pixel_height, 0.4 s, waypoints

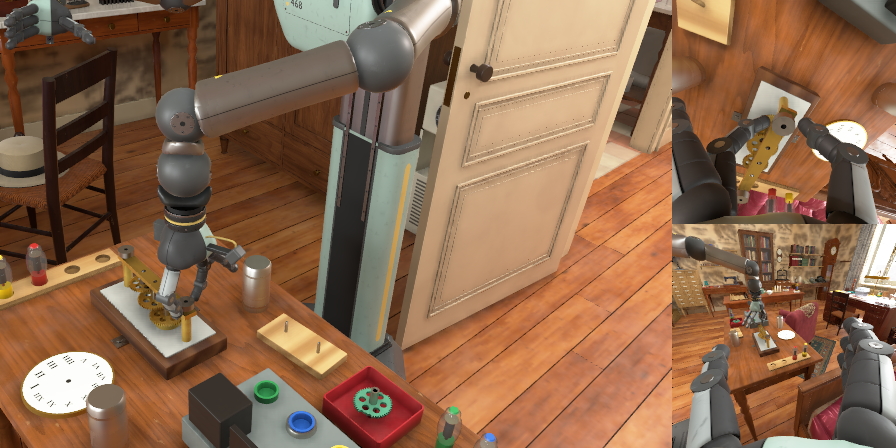R -535 434 1332, 35 7 -93, -93 -8 -35, 126, tips 0 -75 145, 23 74 147, 0 74 147, -23 74 147. L -169 675 828, 0 100 0, -41 0 -91, 32, tips 0 26 145, 23 -103 129, 0 -24 147, -23 -102 129. Base. Camera 791, 5 52 85, 99 -10 0

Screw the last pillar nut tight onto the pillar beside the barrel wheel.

L185299117501397500499t500500500i500500500m500500500r500500500 B500500500
